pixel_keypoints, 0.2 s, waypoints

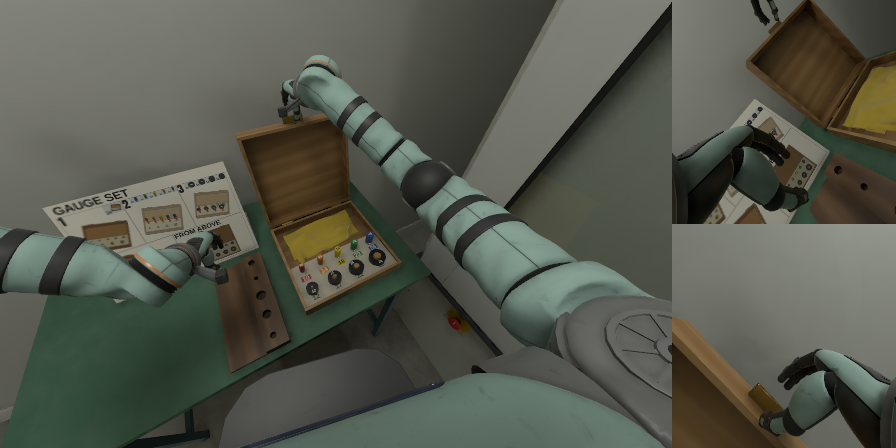R -122 -306 611, -22 26 94, -42 -89 16, 41, tips 13 13 104, 18 66 105, 4 66 105. L -280 76 529, -4 48 87, 19 86 -47, 40, tips 12 -13 105, 18 -66 105, 3 -66 105. Base. Head -14 49. Camera 656, 0 -65 -76

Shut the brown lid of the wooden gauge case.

R456272502t500500500i500500500m500500500 L356511502t500500500i500500500
